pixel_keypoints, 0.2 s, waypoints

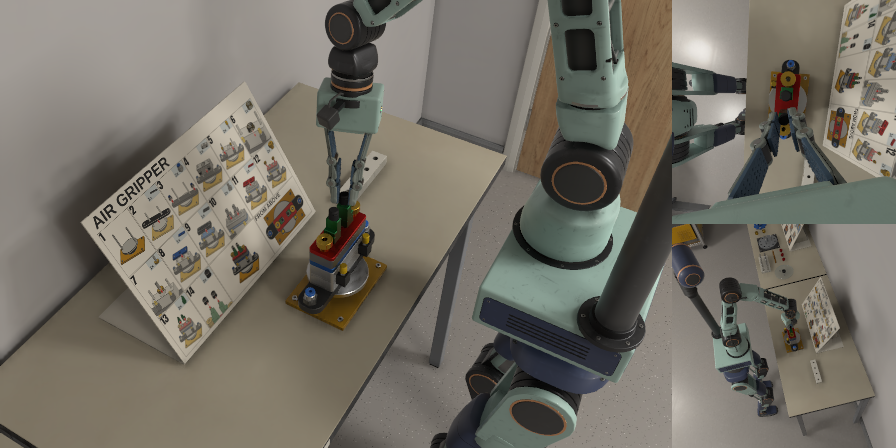R 14 -55 1207, -5 83 56, -98 -13 11, 16. Base. Camera 1054, 1 -69 -72

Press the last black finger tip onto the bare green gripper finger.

R512353502516453503499449502 B500500500
